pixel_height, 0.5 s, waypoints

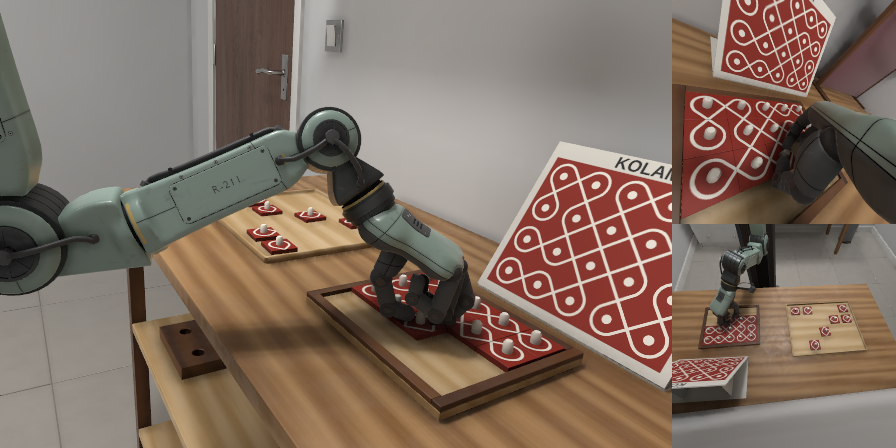R 130 323 592, 5 100 0, 97 -4 -24, 6, tips 22 38 128, 25 73 131, 8 54 76, -13 51 67. Base. Camera 340, 2 31 95, 100 -7 0

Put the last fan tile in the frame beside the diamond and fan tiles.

R414295048500498501499t500501500i499501500m500498510r500496509
